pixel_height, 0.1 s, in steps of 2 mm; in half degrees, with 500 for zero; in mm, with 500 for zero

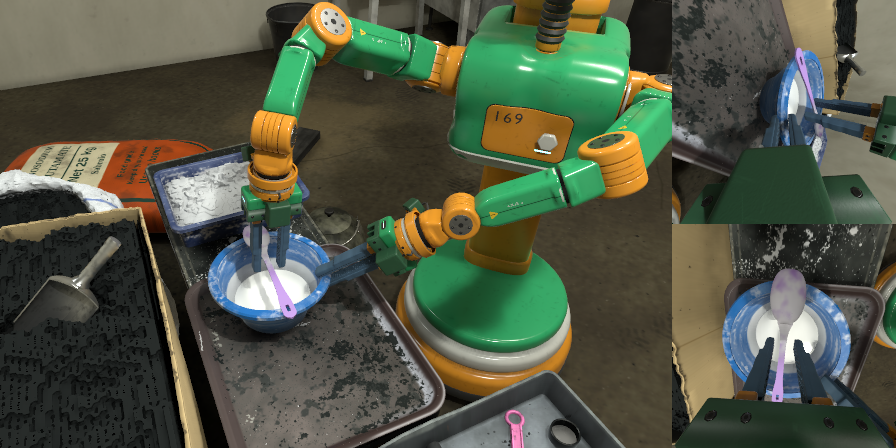R -106 595 636, -11 99 -3, 92 11 39, 28. L -13 606 615, -82 57 7, -56 -82 5, 12. Camera 1118, 0 63 77, 100 0 0

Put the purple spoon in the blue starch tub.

R268260261500500500476 L326274256500500499488
